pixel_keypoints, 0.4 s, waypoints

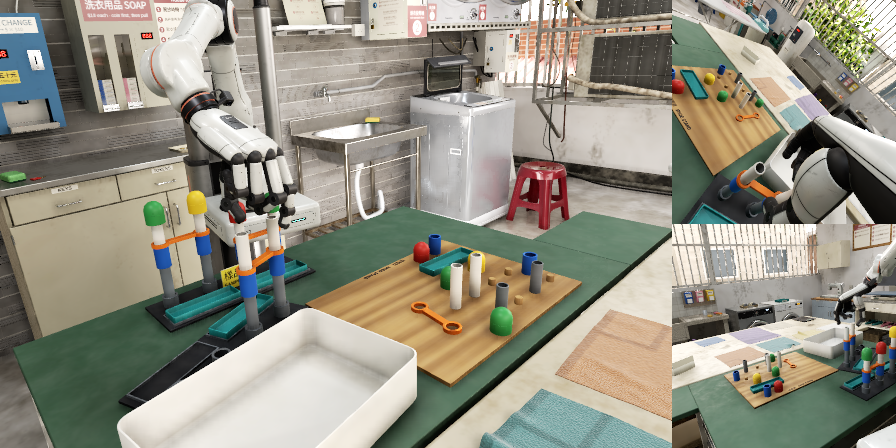R -137 -14 849, 6 96 27, 87 8 -48, 50, tips 25 22 173, 23 119 177, 7 67 141, -14 57 93, -30 55 84. Base. Camera 1317, -6 -94 -34

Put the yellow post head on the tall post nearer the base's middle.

R414385500389483524459492475t497462502i510529500m501582537r500500499l500500500 B500500500
